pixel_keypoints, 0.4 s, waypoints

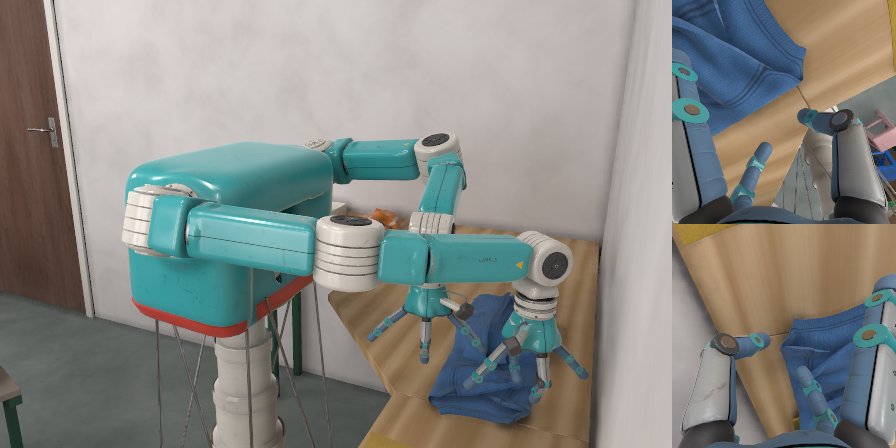R 300 256 872, -1 96 27, -15 -27 95, 41, tips 0 -27 123, 95 0 110, 0 27 123, -96 0 108. L 158 220 974, 0 96 28, -21 27 -94, 41, tips 0 27 123, 96 0 109, 0 -27 124, -96 0 108. Base. Camera 564, 0 -96 -28

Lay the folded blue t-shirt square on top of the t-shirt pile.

R693634527693749530677721523t500500500i502500498m500500500r499500500 L601611468597723465598693472t500500500i500500500m500500500r500500500 B500500500
